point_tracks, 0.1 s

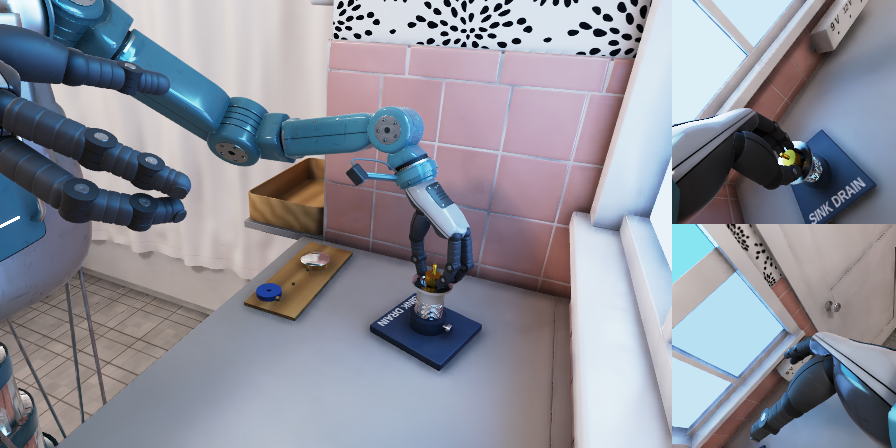R -111 -58 284, 83 13 55, 31 70 -64, 96, tips 15 -12 123, 21 106 124, 4 106 125. L 147 74 692, -4 90 44, -73 -33 61, 22, tips 16 -28 124, 24 -65 125, 7 -65 125. Base. Camera 469, 3 -90 -43
0: (-105.4, 67.8, 0.219)
1: (151.1, 82.1, 0.322)
2: (163.2, 190.1, 0.247)
3: (0.015, -0.012, 0.123)
4: (0.021, 0.106, 0.124)
5: (0.004, 0.106, 0.125)
10: (444.0, 198.4, 0.639)
11: (421.0, 266.5, 0.704)
12: (444.9, 277.4, 0.679)
13: (0.016, -0.028, 0.124)
14: (0.024, -0.065, 0.125)
15: (0.007, -0.065, 0.125)
base: (0.000, 0.000, 0.000)

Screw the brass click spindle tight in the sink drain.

0: (-105.4, 68.4, 0.219)
1: (151.4, 82.6, 0.321)
2: (163.4, 190.8, 0.247)
10: (443.2, 198.3, 0.639)
11: (417.7, 269.7, 0.696)
12: (447.3, 274.6, 0.686)
13: (0.016, -0.027, 0.124)
14: (0.024, -0.066, 0.125)
15: (0.007, -0.066, 0.125)
